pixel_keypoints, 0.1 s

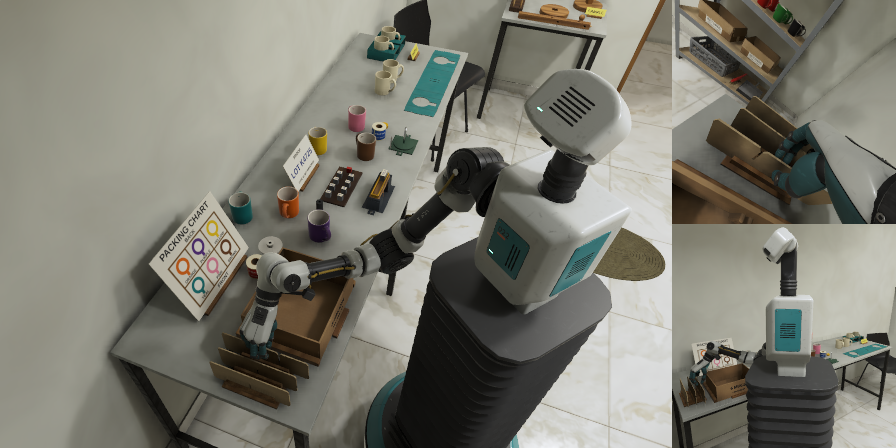R -182 323 1256, -3 72 69, -35 64 -68, 16, tips 15 32 125, 23 62 125, 6 62 125, -10 40 66, -21 39 60. Base. Camera 1227, 1 -68 -73

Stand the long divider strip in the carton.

R426645501431679499427692503t500500500i500499500m500500500r500500500l501500500 B500500500
